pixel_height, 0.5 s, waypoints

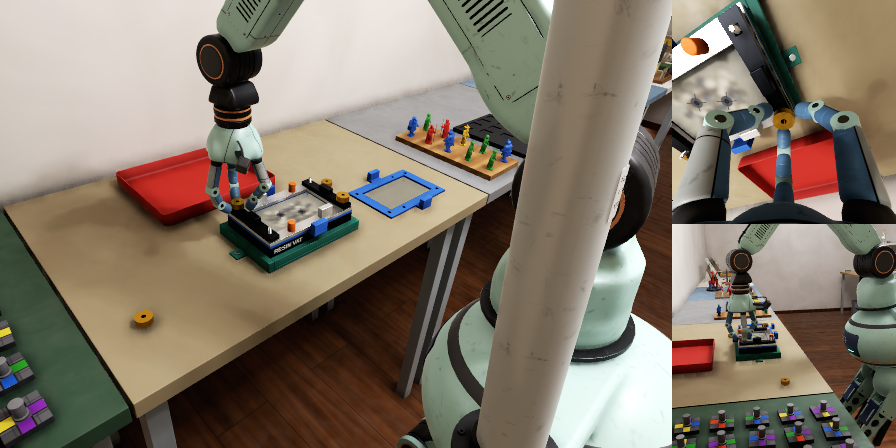R -146 431 706, 0 100 0, -98 0 19, 30, tips 0 -23 146, 20 11 147, -20 11 147. Base. Camera 509, 4 55 83, 100 -8 0

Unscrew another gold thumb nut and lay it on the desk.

R236200078500635500499t500501500i500500500m500500500
